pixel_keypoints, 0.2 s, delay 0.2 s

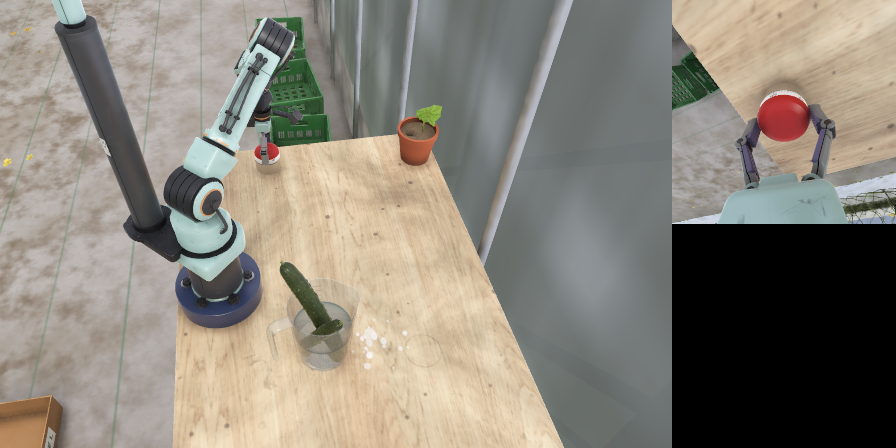R -172 -181 1332, 0 67 74, 1 74 -67, 61. Camera 920, 0 -67 -74

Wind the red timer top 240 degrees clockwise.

R425334505433381502428408507
